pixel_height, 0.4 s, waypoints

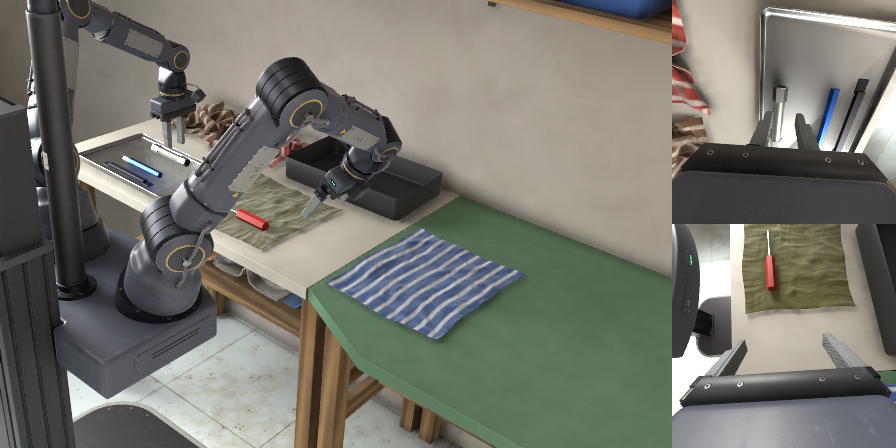R 32 799 1524, -42 84 35, 64 0 77, 110. L -358 853 1921, 0 100 0, -63 0 -78, 32. Base. Camera 919, 3 49 87, 100 -7 0

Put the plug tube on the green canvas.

R325202120500500500500 L166144041500500500500 B500500500
